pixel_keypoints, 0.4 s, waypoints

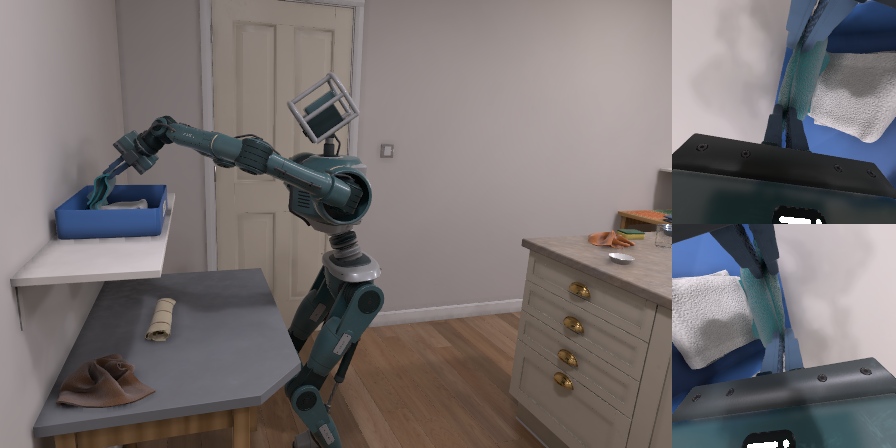R -683 -172 1420, -70 66 -27, -56 -75 -36, 5. L -658 -147 1337, -81 58 11, 57 73 37, 7. Base. Camera 1426, 4 -97 -24

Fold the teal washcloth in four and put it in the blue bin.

R318380504295427511289419511 L313388503290434508285429511 B500500500
